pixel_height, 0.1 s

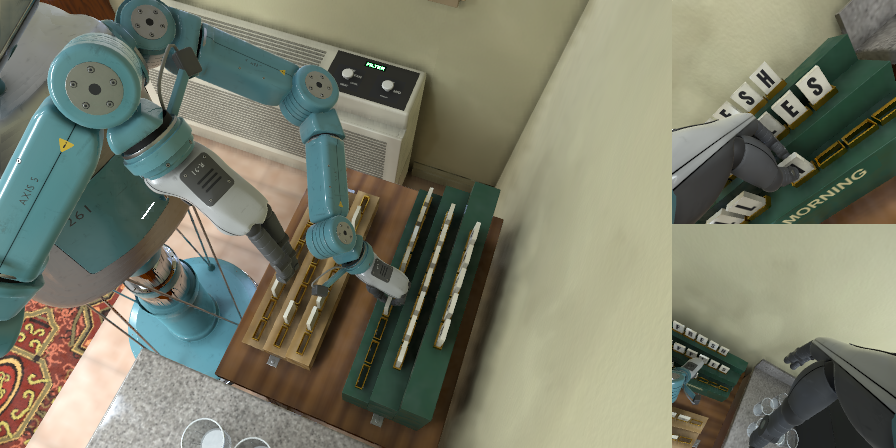R -107 512 244, 0 100 0, 80 0 -60, 96, tips 15 -12 123, 21 106 124, 4 106 125. L 93 999 331, 11 99 -4, -94 12 31, 1, tips 15 -34 124, 16 -56 126, 7 -45 63. Base. Camera 1148, -2 89 45, 100 2 0

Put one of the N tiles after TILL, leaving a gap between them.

R246236636 L390298156500500500507t500505500i499493500m500500502 B500500500
